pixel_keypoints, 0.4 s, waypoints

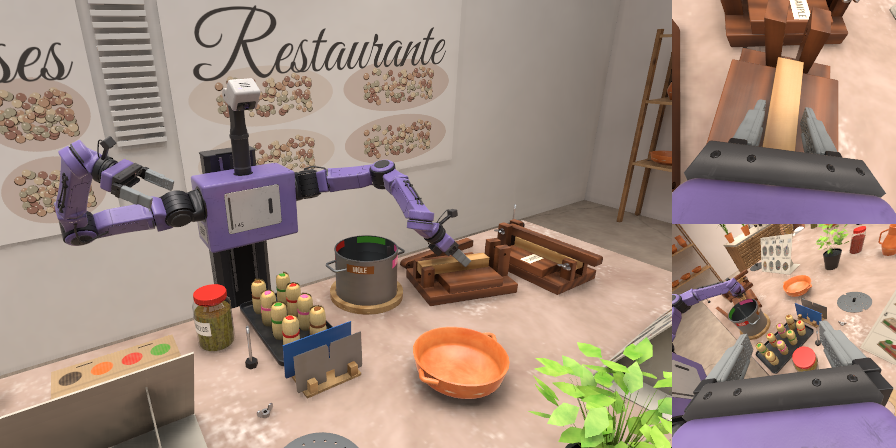R -441 -78 1110, 92 39 3, -18 47 -87, 94. L 409 110 1464, 71 58 40, 22 35 -91, 51. Base. Camera 752, -3 -93 -37

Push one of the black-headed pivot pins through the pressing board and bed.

R277423500333438500309466500 L600518501629558495616540507 B500500500
